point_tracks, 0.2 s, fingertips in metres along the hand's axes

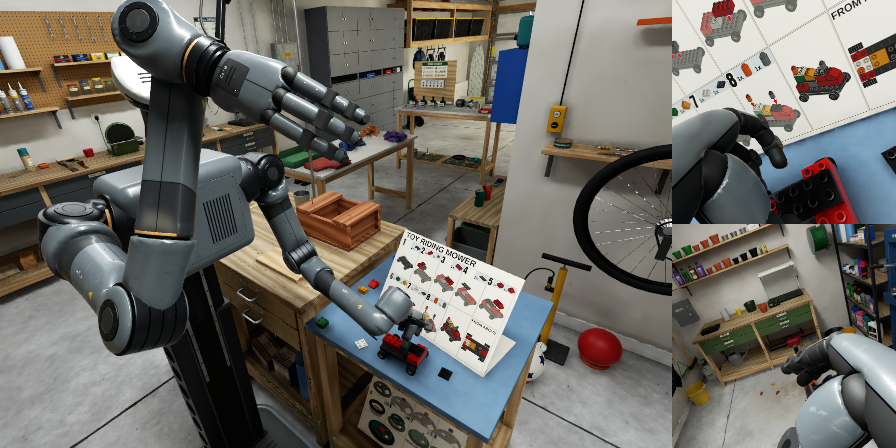R -6 -129 422, 78 30 55, 42 40 -81, 96, tips 17 -13 122, 29 106 123, 6 107 125, -18 107 121. L 218 340 1014, 3 92 40, -50 36 -79, 25, tips 17 -17 107, 27 -75 109, 6 -43 75, -13 -41 66. Base. Camera 1687, -7 -89 -46
0: (237.6, 62.0, 0.356)
1: (312.4, 110.1, 0.469)
2: (351.7, 124.8, 0.375)
3 thumb: (0.017, -0.013, 0.122)
4 index: (0.029, 0.106, 0.123)
5 middle: (0.006, 0.107, 0.125)
6 ring: (-0.018, 0.107, 0.121)
10: (412.1, 305.7, 0.966)
11: (407.2, 344.3, 0.996)
12: (412.2, 334.6, 1.032)
13 thumb: (0.017, -0.017, 0.107)
14 index: (0.027, -0.075, 0.109)
15 middle: (0.006, -0.043, 0.075)
16 ring: (-0.013, -0.041, 0.066)
base: (0.000, 0.000, 0.000)

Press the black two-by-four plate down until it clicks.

4 index: (0.029, 0.106, 0.124)
10: (412.8, 304.8, 0.962)
11: (407.7, 343.6, 0.992)
12: (412.8, 333.8, 1.028)
14 index: (0.026, -0.074, 0.109)
15 middle: (0.006, -0.044, 0.074)
